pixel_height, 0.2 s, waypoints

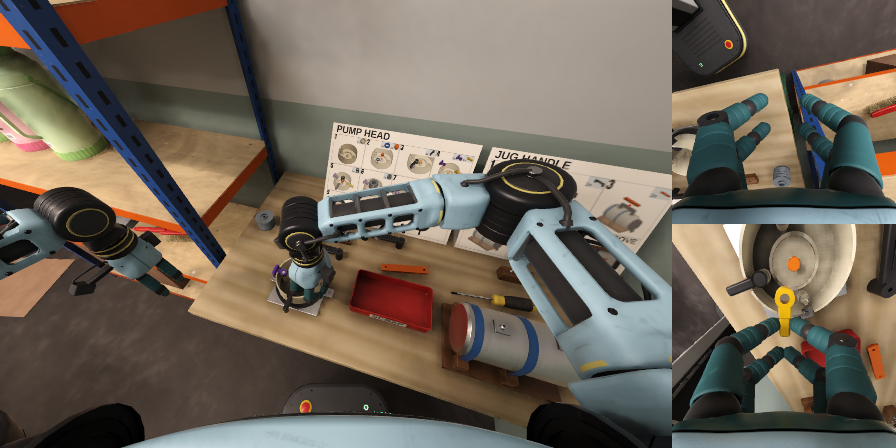R -47 494 218, 3 100 -3, 59 0 80, 8, tips 19 -11 131, 19 13 131, -19 6 130, -19 -7 130. L -385 472 227, 0 100 0, -87 0 48, 32, tips 19 24 131, 19 -24 131, -19 -24 131, -19 24 131. Base. Camera 598, 0 77 64, 100 0 0

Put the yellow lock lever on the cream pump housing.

R317285101500493500492t500504499i500492497m500495498r500505498 L163278126500500500499t500500500i500500500m500500500r500500500 B500500500
